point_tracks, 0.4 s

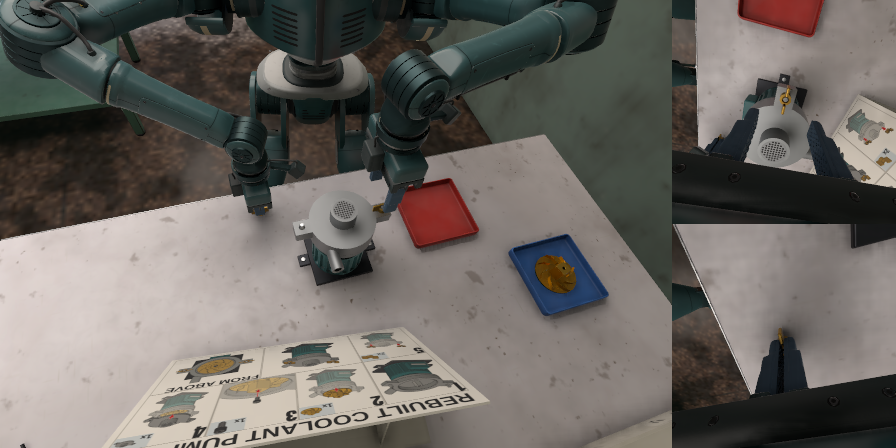R -165 -35 797, -8 50 86, 29 84 -46, 3. L 78 -57 611, -7 50 86, 29 84 -46, 55. Base. Camera 705, 7 -50 -86
0: (251.7, 172.3, 0.694)
1: (257.0, 202.5, 0.803)
2: (259.1, 211.3, 0.792)
10: (397.8, 137.8, 0.507)
11: (390.4, 207.3, 0.594)
12: (374.6, 171.0, 0.628)
base: (0.000, 0.000, 0.000)

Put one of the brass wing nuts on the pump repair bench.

0: (251.7, 172.6, 0.695)
1: (257.2, 203.3, 0.803)
2: (259.0, 211.0, 0.793)
10: (398.5, 155.9, 0.545)
11: (388.0, 211.1, 0.639)
12: (379.7, 190.8, 0.659)
